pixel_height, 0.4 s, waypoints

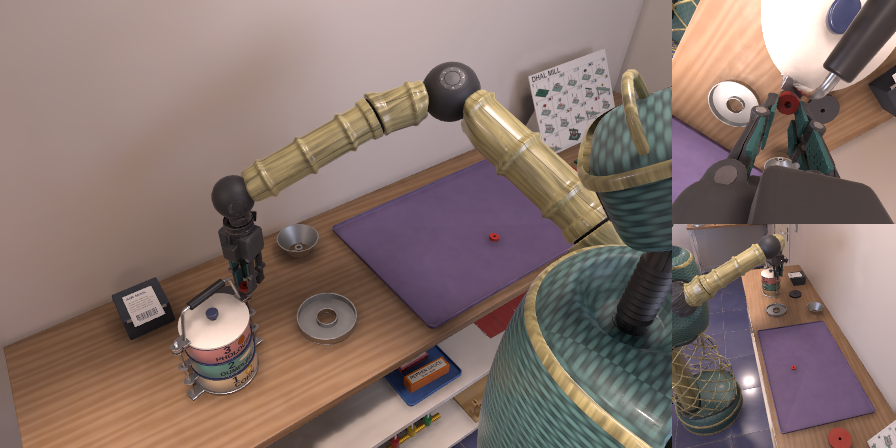R -223 871 848, 0 100 0, -89 0 46, 25. Base. Camera 1087, -2 65 76, 100 3 0

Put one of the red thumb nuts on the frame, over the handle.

R248277214500510500477 B500500500
